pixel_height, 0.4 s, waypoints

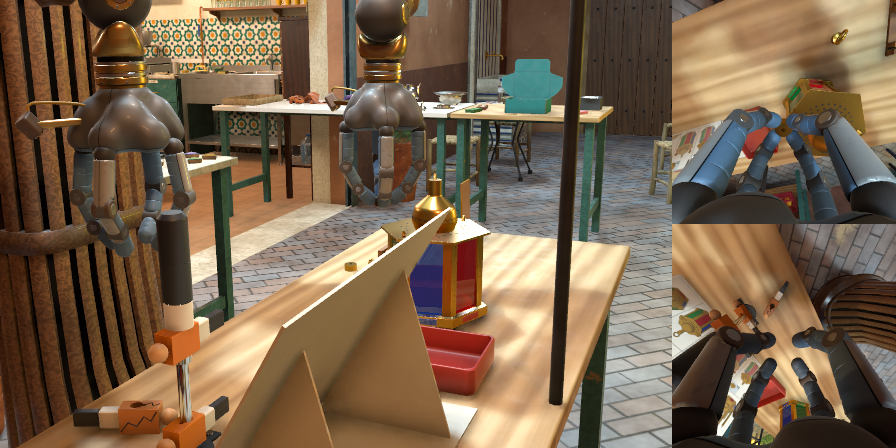R -250 235 896, 0 100 0, 20 0 98, 40, tips 0 -30 179, 29 0 179, 0 29 179, -30 0 179. L 71 254 1204, 0 100 0, -4 0 100, 19, tips 0 18 178, 20 1 179, 1 -20 178, -19 0 178. Base. Camera 474, 0 24 97, 100 2 0

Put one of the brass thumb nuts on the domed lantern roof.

R135235238t500500500i500500500m500500500r500500500 L403205203500500499485t500490494i484499491m498516492r514502492 B500500500
